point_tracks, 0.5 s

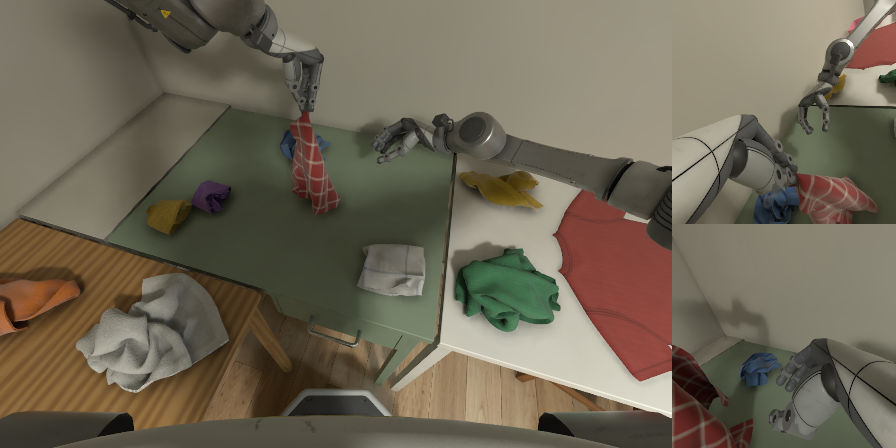R 112 -183 730, -76 42 49, -8 -81 58, 34, tips 14 26 134, 25 75 136, 6 76 135, -11 77 132. L -62 -248 594, 0 60 80, -79 49 -37, 0, tips 17 -44 135, 26 -54 136, 5 -51 135, -11 -51 132. Base. Head 0 53. Camera 1394, 0 -59 -80
0: (422.6, 122.1, 0.671)
1: (381.2, 157.6, 0.714)
2: (377.6, 143.5, 0.745)
3: (0.014, 0.026, 0.134)
4: (0.025, 0.075, 0.136)
5: (0.006, 0.076, 0.135)
6: (-0.011, 0.077, 0.132)
10: (298.6, 37.3, 0.498)
11: (300.6, 104.0, 0.590)
12: (308.6, 100.7, 0.598)
13: (0.017, -0.044, 0.135)
14: (0.026, -0.054, 0.136)
15: (0.005, -0.051, 0.135)
16: (-0.011, -0.051, 0.132)
base: (0.000, 0.000, 0.000)
head: (0.000, 0.930)

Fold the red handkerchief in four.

0: (415.6, 132.9, 0.693)
1: (370.2, 159.3, 0.722)
2: (368.4, 145.3, 0.754)
10: (298.6, 37.3, 0.498)
11: (300.6, 103.9, 0.590)
12: (308.7, 100.6, 0.598)
13: (0.023, -0.085, 0.113)
14: (0.018, -0.030, 0.123)
15: (0.005, -0.039, 0.128)
head: (0.001, 0.931)
